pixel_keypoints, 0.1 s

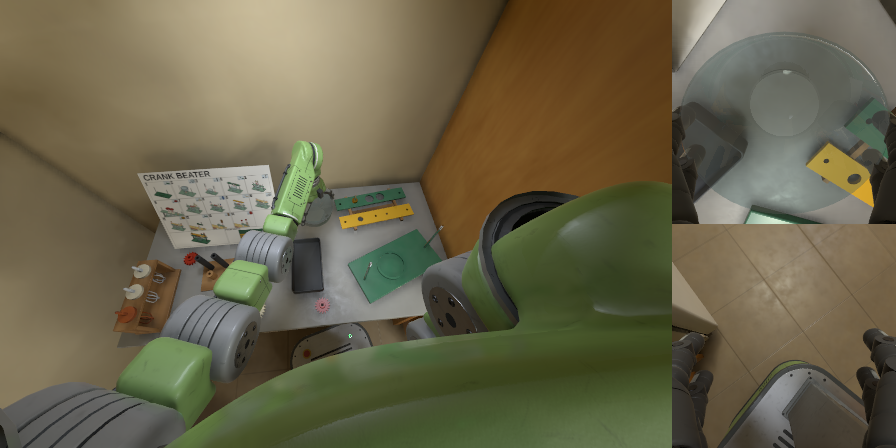R 313 691 865, 37 69 62, -49 71 -50, 126, tips 18 -74 147, 18 74 147, -18 74 147, -18 -74 147. L -81 -63 845, 0 50 87, 67 -65 37, 126, tips 18 79 143, 18 -79 143, -18 -78 144, -18 79 143. Base. Head -20 60. Camera 1660, 0 -50 -87

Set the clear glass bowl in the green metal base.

R574755500585735500573797500i500500500m500500500r500500500 L491441496505454496478490496t500487505i500524508m500520507r500477508 B500500500
